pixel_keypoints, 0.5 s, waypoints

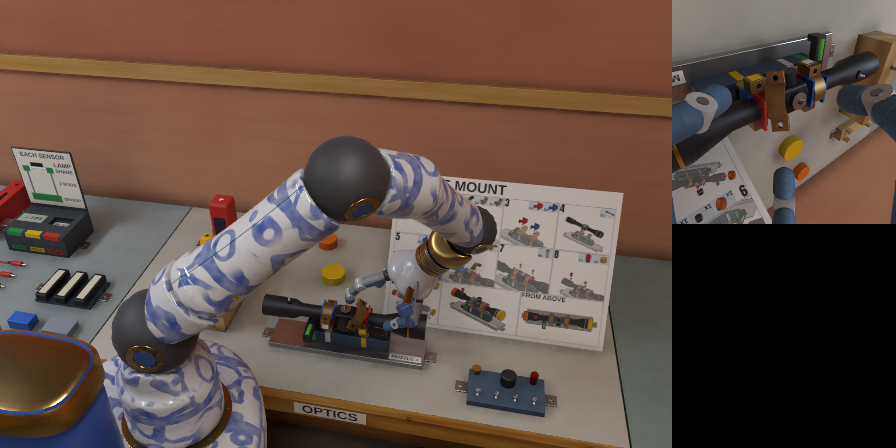R 68 137 1150, -55 51 66, -54 -82 18, 81, tips 0 -48 146, 42 24 146, -42 24 146. Base. Camera 915, -3 -82 -57

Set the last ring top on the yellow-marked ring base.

R588622499529657504531568490t500501500i500500500m500500500 B500500500
